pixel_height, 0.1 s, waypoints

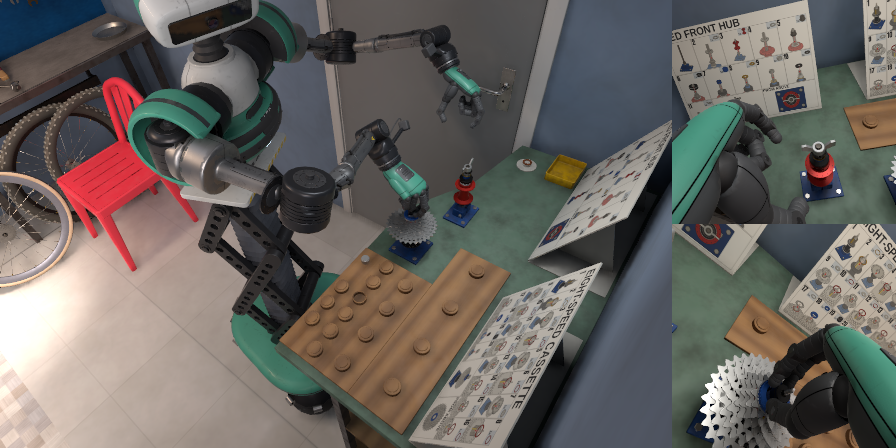R 108 840 795, 2 100 -5, 75 -4 -66, 12, tips 15 31 124, 24 55 124, 6 62 126, -10 43 56, -22 42 50. L 243 724 977, -19 90 -38, -89 1 46, 40, tips 15 -9 117, 15 -85 118, 6 -43 75, -9 -40 66, -21 -39 60. Base. Camera 995, -8 74 67, 99 10 0

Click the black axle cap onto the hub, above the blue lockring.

R412207154501500500506t500496500i500506501m500504500r500499500l500500500 L457122272501500500499t500499500i500500500m500500500r500500499l500500500 B500500500
